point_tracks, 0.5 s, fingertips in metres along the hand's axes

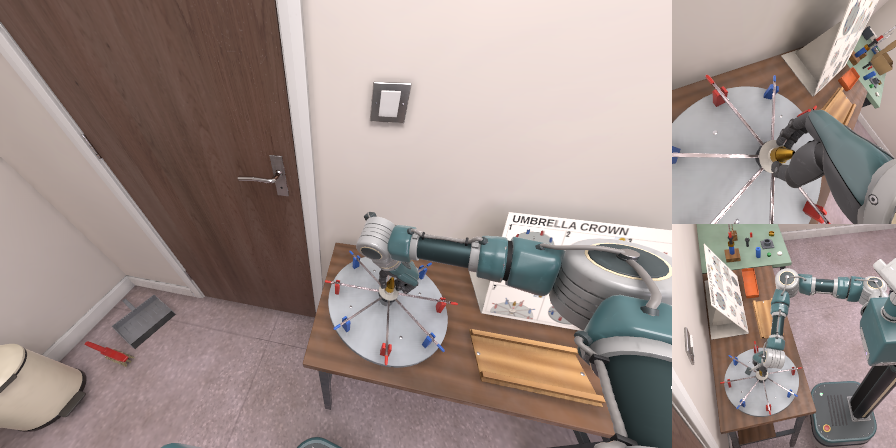R 154 169 624, -16 74 65, 98 4 20, 25, tips 15 25 124, 23 65 124, 6 66 125, -10 43 56, -22 42 51. Base. Camera 637, 0 -74 -67
0: (406.2, 255.8, 0.546)
1: (382.9, 283.7, 0.620)
2: (397.9, 283.4, 0.629)
3 thumb: (0.015, 0.025, 0.124)
4 index: (0.023, 0.065, 0.124)
5 middle: (0.006, 0.066, 0.125)
6 ring: (-0.010, 0.043, 0.056)
7 little: (-0.022, 0.042, 0.051)
base: (0.000, 0.000, 0.000)

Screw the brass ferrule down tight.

0: (398.7, 248.8, 0.562)
1: (390.0, 289.5, 0.604)
2: (391.0, 276.9, 0.645)
3 thumb: (0.015, 0.023, 0.124)
4 index: (0.023, 0.067, 0.124)
5 middle: (0.006, 0.068, 0.125)
6 ring: (-0.010, 0.042, 0.058)
7 little: (-0.022, 0.041, 0.052)
